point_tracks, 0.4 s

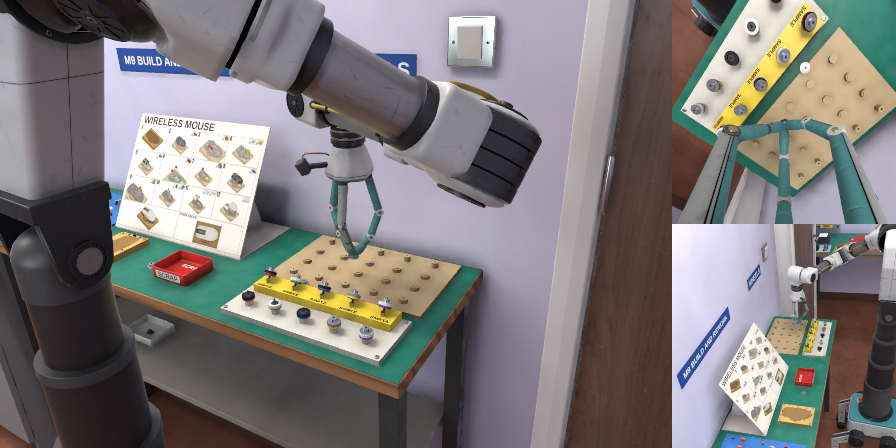R 32 47 1011, 6 91 41, 36 -40 84, 0, tips 0 -4 199, 7 4 199, -6 3 200. Camera 545, -5 -91 -40
0: (349.3, 188.0, 0.962)
1: (350.4, 250.6, 1.003)
2: (353.9, 245.9, 1.020)
3: (0.000, -0.004, 0.199)
4: (0.007, 0.004, 0.199)
5: (-0.006, 0.003, 0.200)

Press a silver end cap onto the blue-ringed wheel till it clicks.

0: (308.9, 202.7, 0.887)
1: (310.9, 270.6, 0.925)
2: (316.5, 264.0, 0.946)
3: (0.000, 0.007, 0.195)
4: (-0.007, -0.004, 0.193)
5: (0.009, -0.005, 0.193)
